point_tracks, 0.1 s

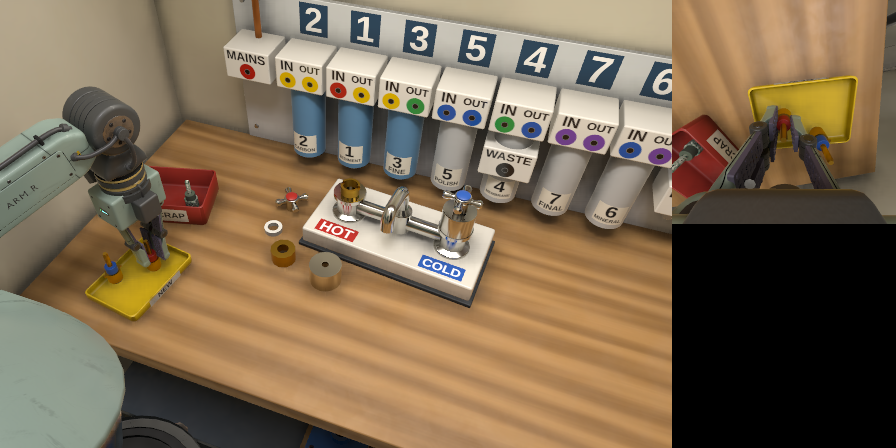R -294 42 851, -1 69 72, -57 59 -58, 16. Camera 689, 1 -69 -72
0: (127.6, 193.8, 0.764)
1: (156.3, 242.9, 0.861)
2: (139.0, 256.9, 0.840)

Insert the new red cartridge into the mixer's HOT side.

0: (124.9, 181.9, 0.750)
1: (150.5, 236.2, 0.842)
2: (140.8, 244.2, 0.830)
